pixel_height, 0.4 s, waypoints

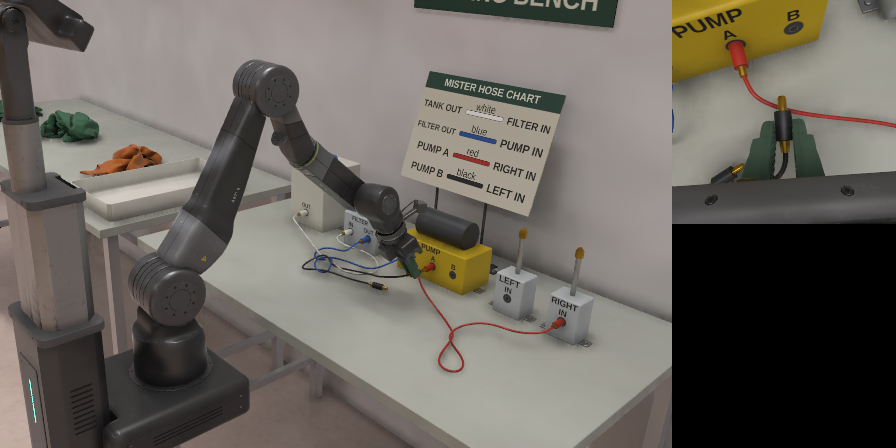R 207 700 1503, 43 86 26, 51 1 -86, 14. Base. Camera 774, 1 36 93, 100 -3 0

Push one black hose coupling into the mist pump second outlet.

R436278054500477499486
